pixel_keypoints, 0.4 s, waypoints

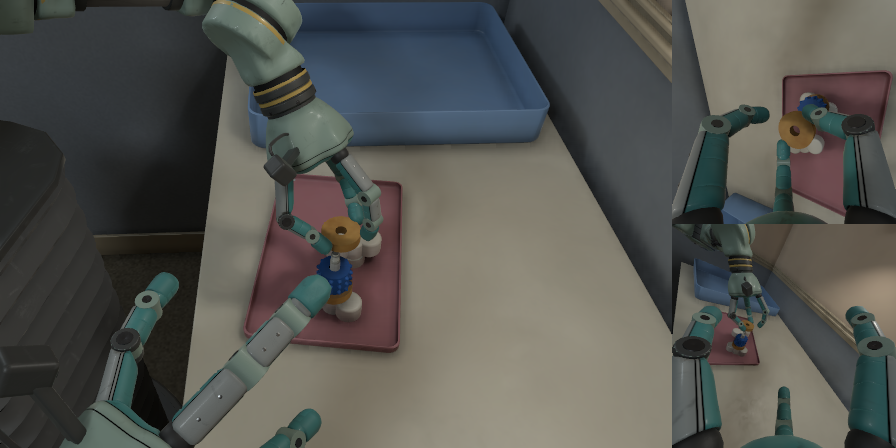R -54 78 375, 51 -56 66, 86 38 -35, 142, tips 0 -82 147, 71 41 147, -71 41 147. L 14 5 634, 40 84 37, -88 47 -10, 46, tips 0 32 147, 24 -14 145, -28 -17 147. Camera 594, 3 -70 -72

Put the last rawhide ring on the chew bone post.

R281887499327599499524763499 L461399502485555503527523501t500497499i502499501m503503500
